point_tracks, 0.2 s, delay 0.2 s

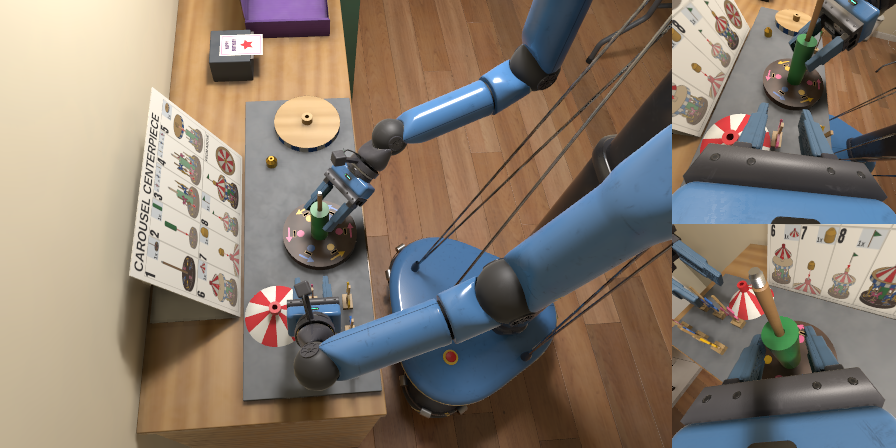R -34 -18 1117, -65 72 25, -63 -69 35, 56. L -48 122 1021, -8 -47 88, 100 -6 6, 44. Base. Camera 1090, 3 -47 -88
0: (356.0, 173.5, 1.086)
1: (330.4, 227.0, 1.103)
2: (308.6, 202.8, 1.130)
10: (313.4, 323.7, 0.915)
11: (327.0, 283.8, 1.023)
12: (294.6, 285.8, 1.019)
base: (0.000, 0.000, 0.000)

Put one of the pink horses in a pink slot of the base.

0: (355.9, 173.5, 1.086)
1: (330.3, 227.0, 1.104)
2: (308.5, 202.9, 1.130)
10: (313.3, 327.3, 0.937)
11: (320.3, 288.3, 1.044)
12: (302.5, 289.2, 1.042)
